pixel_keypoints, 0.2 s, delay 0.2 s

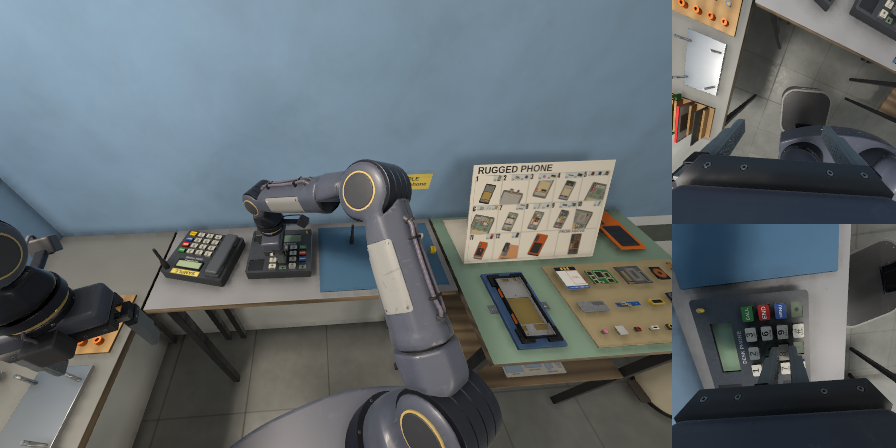R -159 94 803, 6 69 72, 5 72 -69, 14. L -333 183 397, 0 69 72, 93 -25 25, 110. Base. Camera 702, 0 -69 -72

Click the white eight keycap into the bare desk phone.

R437508507446544500446552512 L208629500 B500500500
